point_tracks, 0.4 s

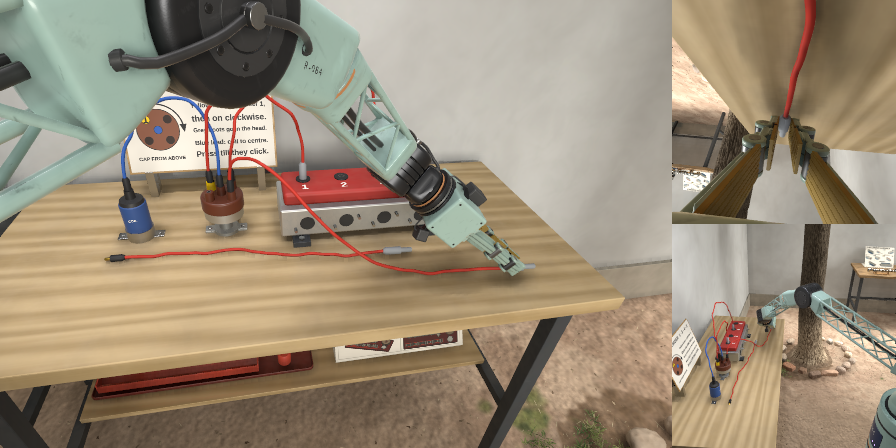R 361 76 829, 75 53 40, -3 -58 82, 17. Base. Camera 569, 3 -82 -58
0: (473.5, 229.0, 0.781)
1: (511.9, 265.1, 0.814)
2: (505.2, 253.6, 0.844)
base: (0.000, 0.000, 0.000)

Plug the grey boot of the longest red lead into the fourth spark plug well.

0: (474.8, 207.8, 0.764)
1: (504.9, 246.3, 0.813)
2: (503.0, 239.3, 0.827)
